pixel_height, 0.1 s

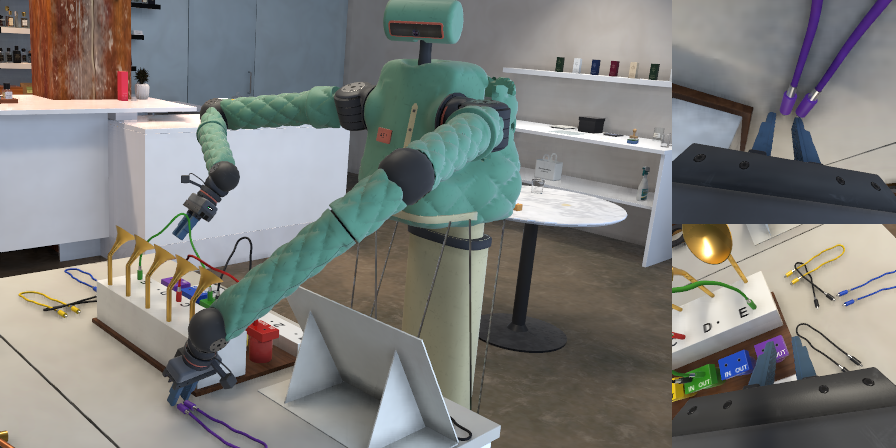R -409 563 1998, -54 76 -35, -53 1 85, 23. L -289 763 1426, -35 88 30, -64 1 -76, 24. Base. Camera 780, 2 25 97, 100 -6 0

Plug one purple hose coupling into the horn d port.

R178233217 L183398015500500500500 B500500500
